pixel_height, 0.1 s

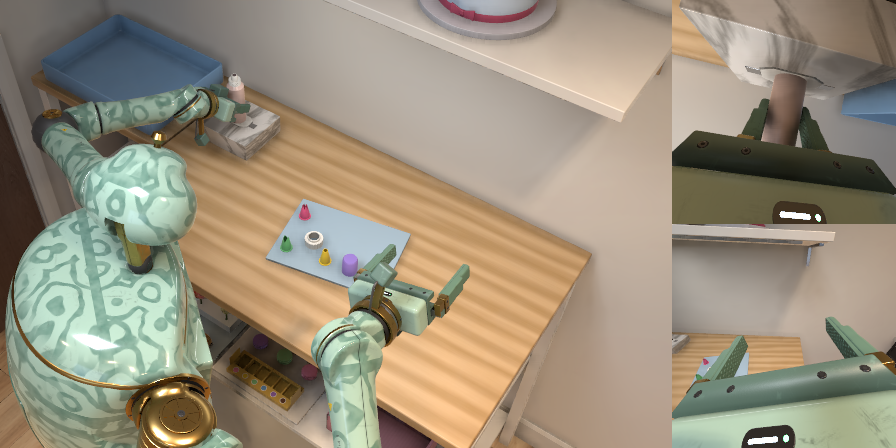R 154 882 729, 56 11 82, 81 -26 -52, 110. L -208 1251 1533, 47 55 69, -83 0 56, 41. Base. Camera 1345, 2 74 67, 100 -3 0

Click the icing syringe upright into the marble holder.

R424263463 L237107083500500500491 B500500500
